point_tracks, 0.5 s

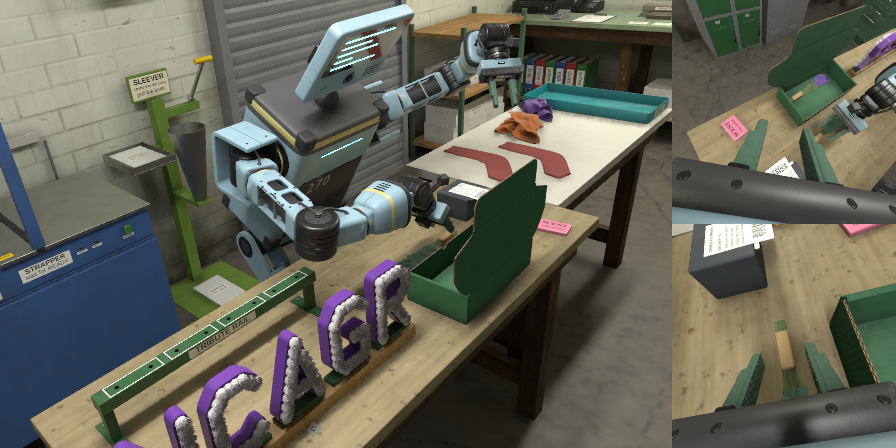R 295 3 1559, 49 41 76, 73 28 -62, 50. L 461 -333 1522, 7 96 -27, -100 7 0, 40. Base. Camera 829, -7 -88 -47
0: (424.4, 205.4, 1.467)
1: (429.9, 220.8, 1.581)
2: (451.1, 227.7, 1.537)
10: (497.5, 62.3, 1.554)
11: (493.1, 101.9, 1.522)
12: (514.9, 100.4, 1.522)
base: (0.000, 0.000, 0.000)

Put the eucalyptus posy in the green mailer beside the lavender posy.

0: (428.3, 216.0, 1.500)
1: (433.4, 230.4, 1.614)
2: (454.3, 237.3, 1.570)
